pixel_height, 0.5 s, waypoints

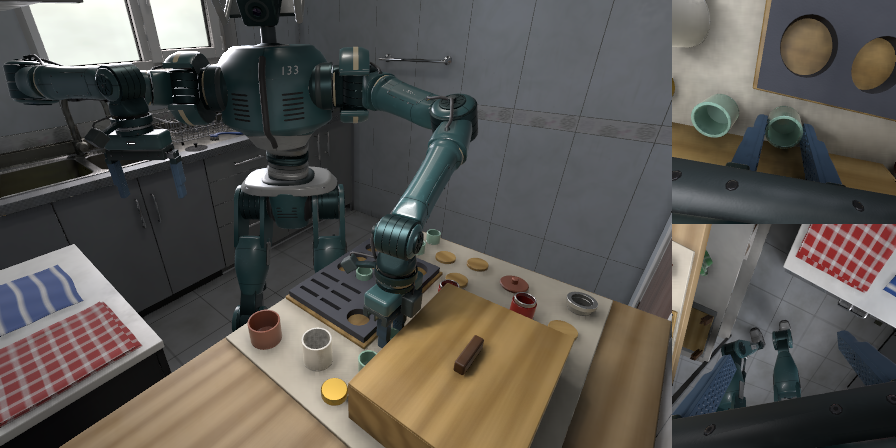R -382 288 681, 0 100 0, -100 0 5, 110. L 88 497 481, 0 100 0, 67 0 75, 36. Base. Camera 534, -1 48 88, 100 3 0

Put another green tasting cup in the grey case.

R152190245 L389305075500509500494 B500500500
